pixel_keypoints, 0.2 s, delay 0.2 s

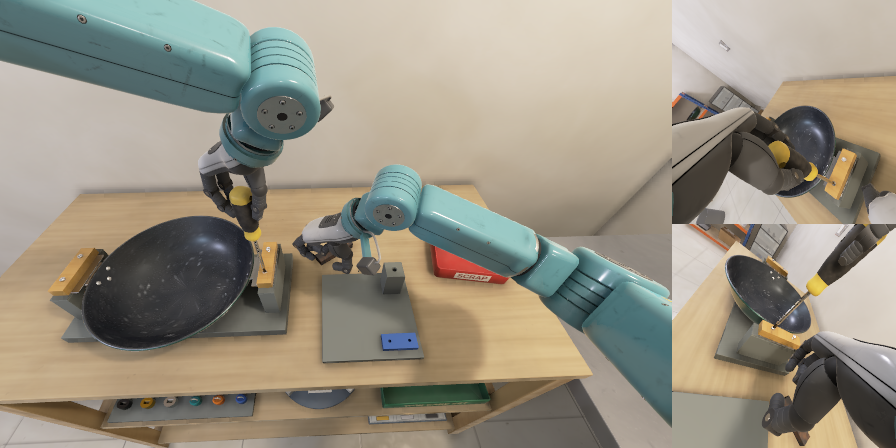R -23 78 529, 0 70 71, -90 -31 31, 23, tips 16 21 106, 17 73 108, 6 44 74. L -141 -23 417, 0 70 71, 92 28 -27, 22, tips 16 -26 124, 24 -64 125, 6 -62 125. Base. Head -3 46. Camera 576, 0 -70 -72

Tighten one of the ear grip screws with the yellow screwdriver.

R485493501t500500500i500500500m500500500 L386370508408487497409469516t502476492i498514495m499508497
